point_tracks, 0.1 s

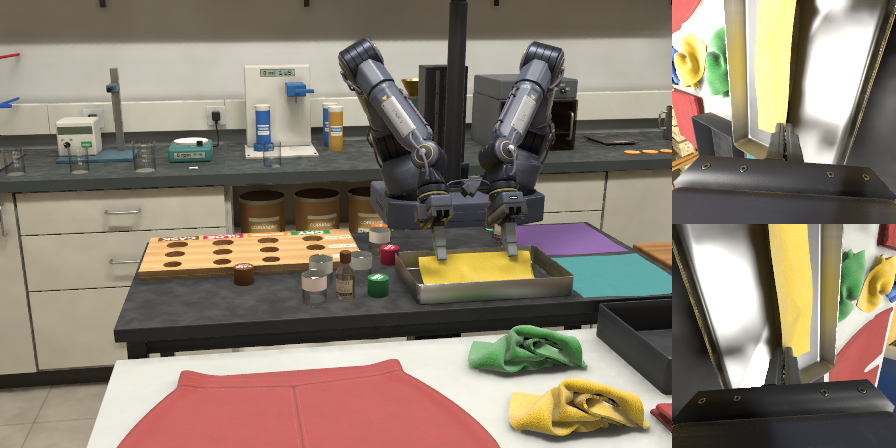R 226 68 1529, 8 96 -26, 11 -27 -96, 2. L 382 60 1550, 7 96 -26, -11 27 96, 2. Base. Camera 550, -1 -96 -28
0: (433.5, 201.3, 1.560)
1: (438.6, 255.7, 1.540)
2: (441.2, 253.4, 1.519)
10: (503.0, 198.2, 1.581)
11: (508.5, 251.8, 1.561)
12: (512.0, 249.5, 1.540)
base: (0.000, 0.000, 0.000)

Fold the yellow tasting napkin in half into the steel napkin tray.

0: (432.1, 206.6, 1.576)
1: (437.4, 260.2, 1.553)
2: (439.8, 257.8, 1.532)
10: (500.8, 203.4, 1.598)
11: (506.9, 256.2, 1.574)
12: (510.1, 253.9, 1.554)
